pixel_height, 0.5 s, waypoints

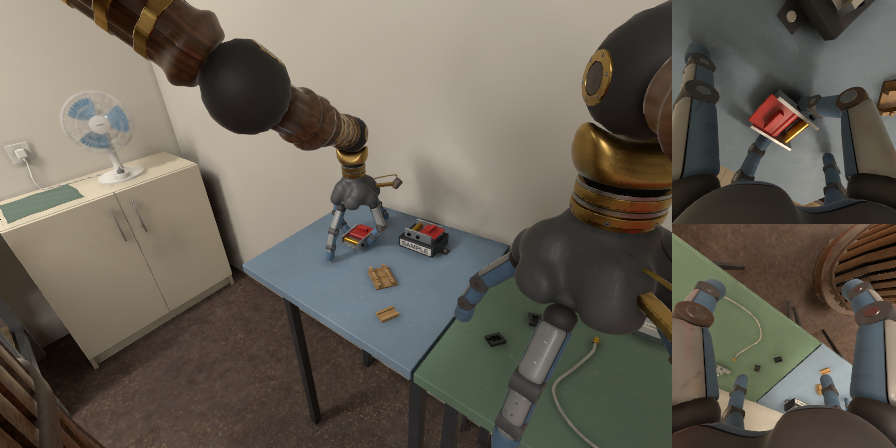R 203 329 236, 0 100 0, -64 0 77, 195, tips 0 -110 179, 109 0 179, 0 109 179, -109 0 179. L 14 510 804, 0 100 0, 74 0 -68, 59, tips 0 41 176, 126 0 173, 0 -38 176, -116 0 177. Camera 529, -5 50 86, 100 10 0

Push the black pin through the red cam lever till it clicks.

R558363200500500500500 L358234019500500500507t500503501i501500500m500496501r496500498
